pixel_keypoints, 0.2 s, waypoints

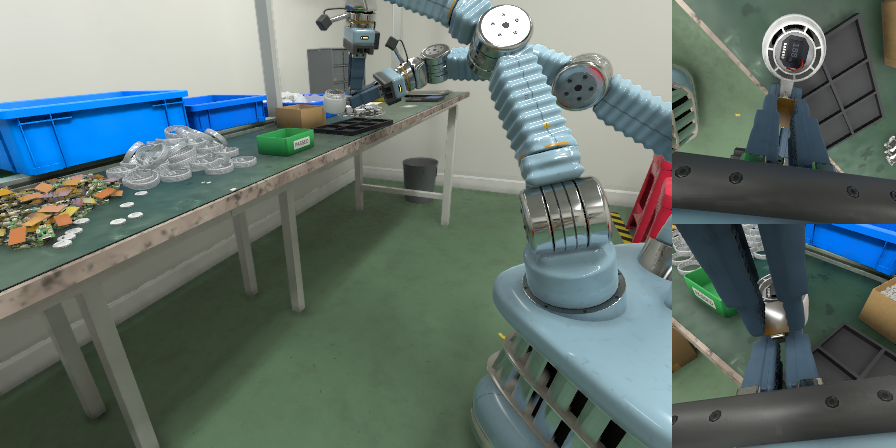R 44 -310 924, -92 39 3, -22 -57 79, 11. L 47 -344 901, -5 82 58, -21 -57 79, 15. Camera 931, -5 -91 -40

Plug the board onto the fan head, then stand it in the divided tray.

R561286500517316505516313495 L523208502517288498520292506
